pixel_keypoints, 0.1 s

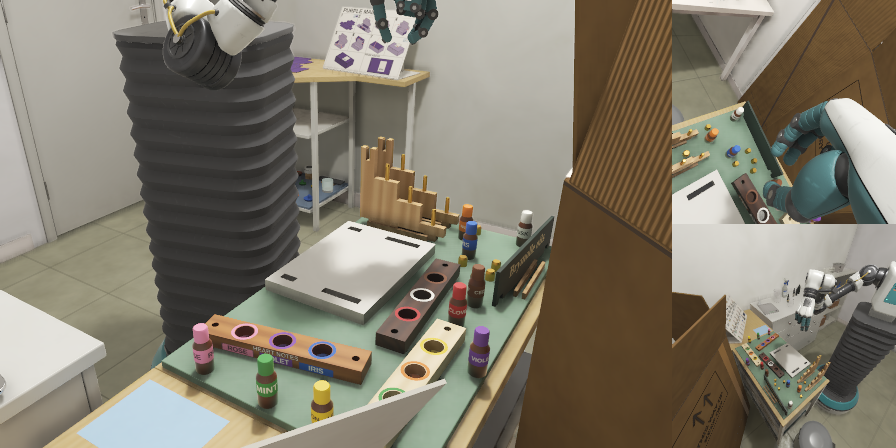R 99 -292 876, 0 90 44, 100 0 -1, 24, tips 15 27 124, 24 66 125, 6 66 125, -10 40 66, -21 39 59. Base. Camera 513, 0 -90 -43

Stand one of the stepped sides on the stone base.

R566113504549216504575216505t500500500i500500500m500500500r500500500l500500500 B500500500
